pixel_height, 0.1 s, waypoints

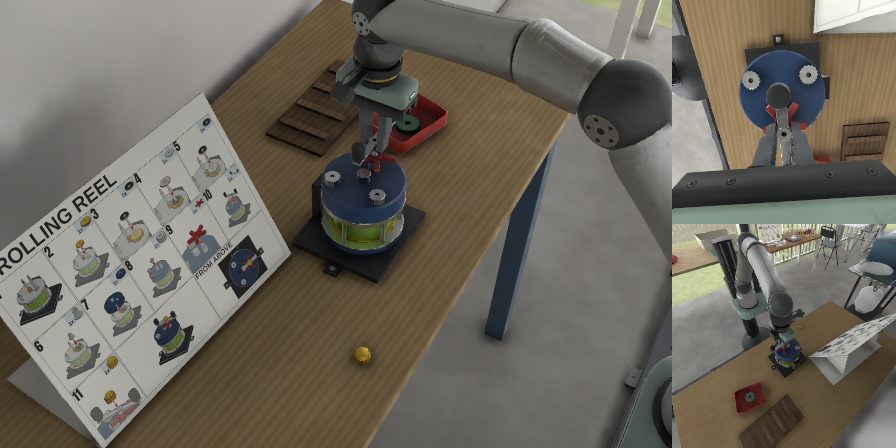R 63 873 980, 1 100 0, -86 0 51, 17. Camera 1056, 0 74 68, 100 -1 0

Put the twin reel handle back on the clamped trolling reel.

R373145168500500500483
